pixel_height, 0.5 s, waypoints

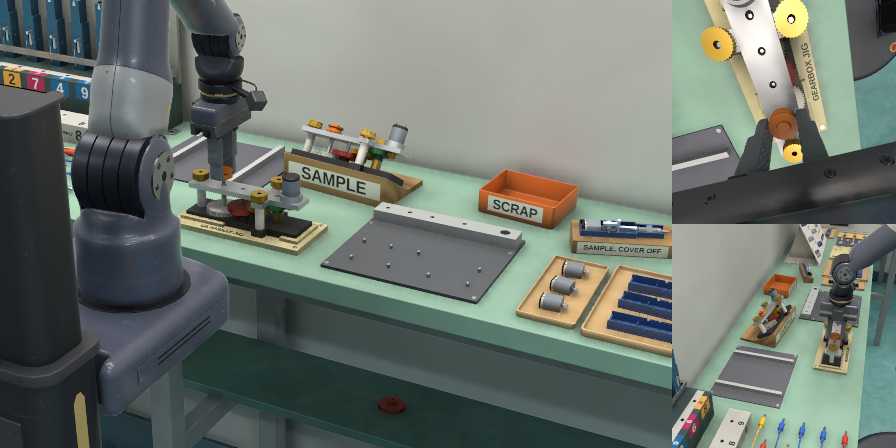R -174 691 1688, 0 100 0, -44 0 -90, 28. Base. Camera 782, 1 42 91, 100 -1 0

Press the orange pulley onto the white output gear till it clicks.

R222173082500500500472 B500500500
